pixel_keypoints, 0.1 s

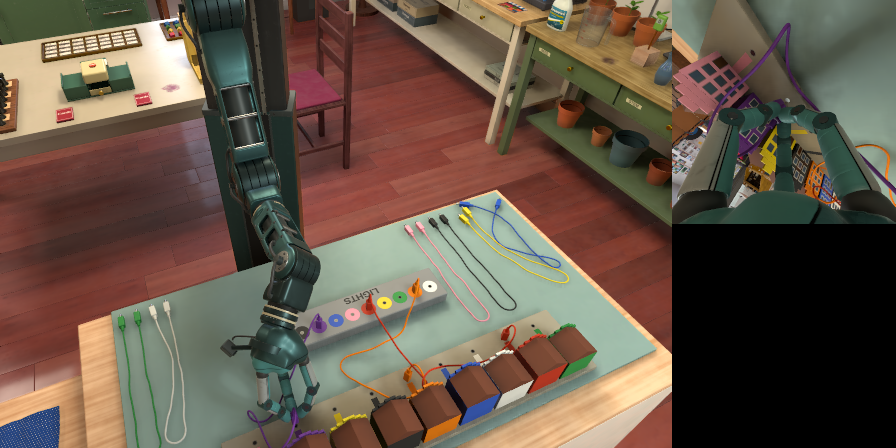R -75 316 823, 17 95 24, 69 -29 66, 3, tips 0 -14 152, 1 1 149, -12 7 152. Base. Camera 1708, 0 -72 -70

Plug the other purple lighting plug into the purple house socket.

R440683502451779508459770503t500510495i494496496m513493493 B500500500
